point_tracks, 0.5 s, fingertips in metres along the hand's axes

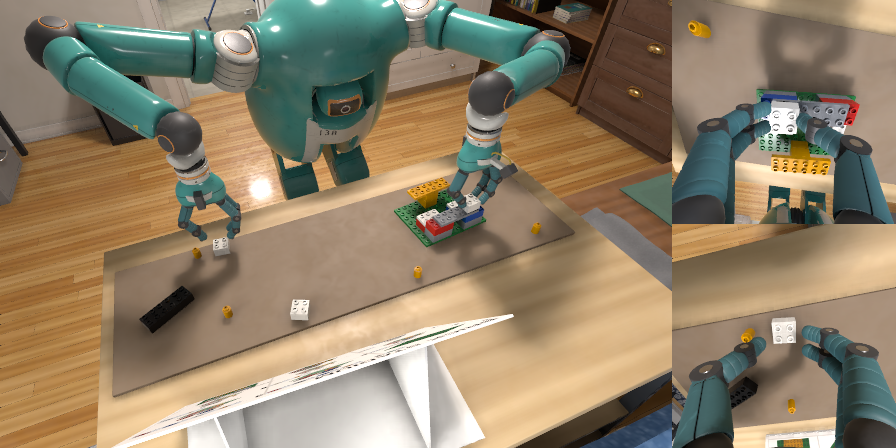R -249 16 850, 6 72 70, 97 -20 12, 39, tips 0 -29 145, 12 27 146, -12 28 146. L 280 -53 849, 9 70 70, -89 38 -26, 25, tips 0 21 144, 12 -21 146, -12 -21 146. Base. Camera 1436, -5 -71 -70
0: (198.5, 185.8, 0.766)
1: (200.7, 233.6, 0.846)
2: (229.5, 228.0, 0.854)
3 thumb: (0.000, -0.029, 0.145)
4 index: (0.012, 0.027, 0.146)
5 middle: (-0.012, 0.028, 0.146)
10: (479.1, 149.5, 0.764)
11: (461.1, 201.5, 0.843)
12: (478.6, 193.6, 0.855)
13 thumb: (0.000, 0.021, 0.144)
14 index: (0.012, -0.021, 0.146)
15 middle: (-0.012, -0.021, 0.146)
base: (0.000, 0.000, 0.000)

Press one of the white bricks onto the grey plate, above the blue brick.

0: (198.5, 185.9, 0.766)
1: (200.5, 233.7, 0.846)
2: (229.7, 228.0, 0.854)
4 index: (0.012, 0.028, 0.146)
10: (477.8, 155.3, 0.773)
11: (462.9, 204.8, 0.854)
12: (474.6, 199.5, 0.862)
13 thumb: (0.000, -0.004, 0.133)
14 index: (0.012, 0.001, 0.138)
15 middle: (-0.012, -0.001, 0.138)
